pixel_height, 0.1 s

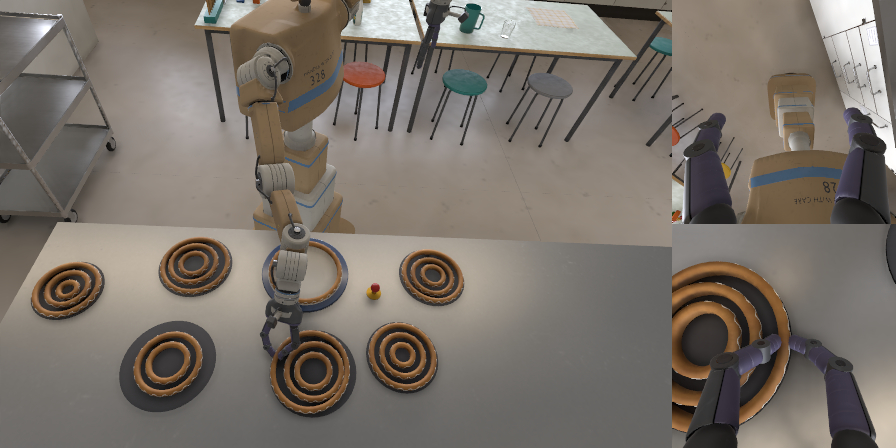R -72 976 379, -12 81 -57, -93 11 35, 5, tips 0 -10 144, 0 12 146. L 322 581 1167, 1 100 -1, -43 0 -90, 126, tips 0 75 146, 0 -74 147. Base. Camera 994, 6 77 63, 100 -8 0

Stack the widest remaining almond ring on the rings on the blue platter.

R276350029497500493495t500522488i500464476 L426052413
